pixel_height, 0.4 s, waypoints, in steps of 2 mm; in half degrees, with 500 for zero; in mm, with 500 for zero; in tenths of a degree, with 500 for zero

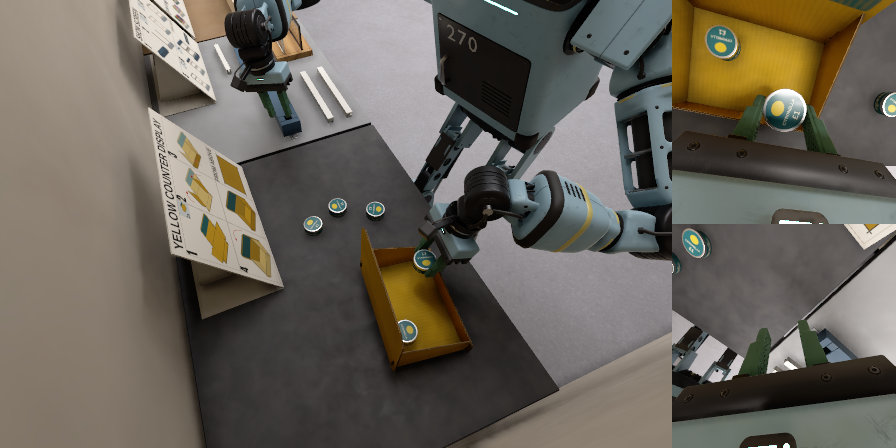R -171 588 765, 17 98 -5, -95 18 26, 35. L 158 668 367, -34 94 -8, -23 0 97, 46. Base. Camera 1551, -4 82 57, 100 4 0

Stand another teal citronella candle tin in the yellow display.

R279111481 L405268430500500500492 B500500500
